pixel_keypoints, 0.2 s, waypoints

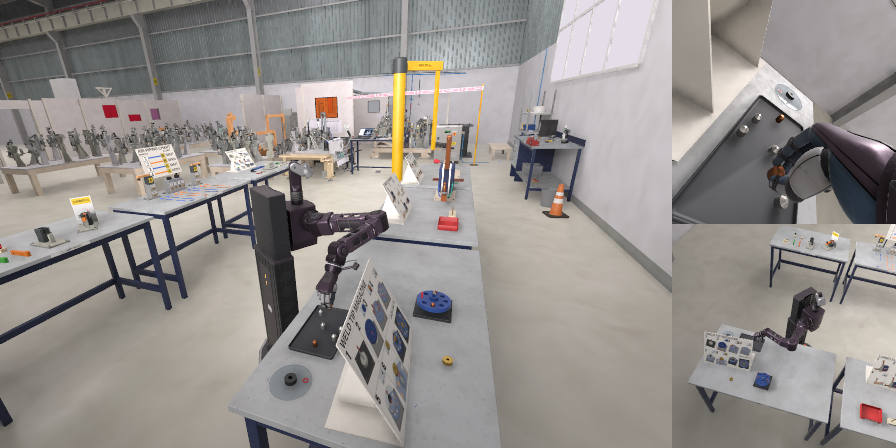R -22 295 1150, 4 94 35, -51 32 -80, 8, tips 13 28 104, 20 50 106, 5 49 106, -8 34 51, -18 33 46. Base. Camera 743, -4 -94 -35

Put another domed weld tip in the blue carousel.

R496557531499597527497601534t501512496i498492497m500494498r500500499l500500499 B500500500
